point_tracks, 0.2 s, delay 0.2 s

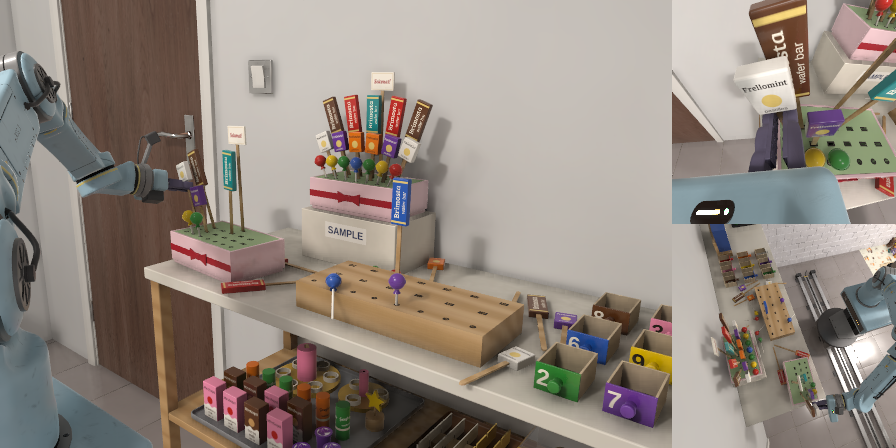R -326 -82 1252, 74 8 67, 67 -20 -72, 7. Base. Camera 391, 1 -97 -25
0: (131.2, 178.2, 1.172)
1: (182.2, 186.7, 1.261)
2: (188.0, 183.7, 1.242)
base: (0.000, 0.000, 0.000)

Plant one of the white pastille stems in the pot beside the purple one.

0: (131.2, 179.6, 1.171)
1: (183.0, 187.7, 1.258)
2: (187.5, 185.4, 1.243)
